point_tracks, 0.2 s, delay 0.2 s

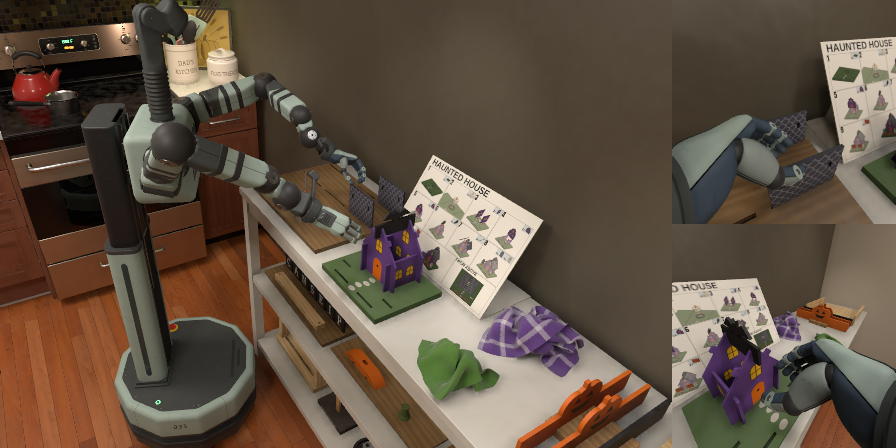R 38 13 1360, 45 32 83, 75 37 -55, 34, tips 13 16 104, 18 62 105, 3 63 105, -10 63 102. L 66 -141 1690, 35 93 -12, -85 26 -45, 28, tips 13 -19 104, 18 -60 105, 3 -60 105, -10 -60 102. Base. Camera 943, 3 -84 -54
0: (328.3, 212.6, 1.259)
1: (341.8, 224.3, 1.374)
2: (357.8, 232.0, 1.345)
3: (0.013, 0.016, 0.104)
4: (0.018, 0.062, 0.105)
5: (0.003, 0.063, 0.105)
6: (-0.010, 0.063, 0.102)
10: (342.4, 145.0, 1.705)
11: (349.2, 180.7, 1.679)
12: (361.8, 177.4, 1.701)
13: (0.013, -0.019, 0.104)
14: (0.018, -0.060, 0.105)
15: (0.003, -0.060, 0.105)
16: (-0.010, -0.060, 0.102)
base: (0.000, 0.000, 0.000)

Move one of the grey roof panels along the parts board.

0: (301.9, 242.7, 1.263)
1: (310.5, 250.5, 1.382)
2: (328.5, 256.8, 1.361)
4: (0.017, 0.062, 0.105)
5: (0.004, 0.063, 0.105)
10: (344.6, 151.4, 1.696)
11: (351.4, 187.3, 1.670)
12: (364.0, 183.9, 1.692)
13: (0.013, -0.020, 0.105)
15: (0.003, -0.061, 0.106)
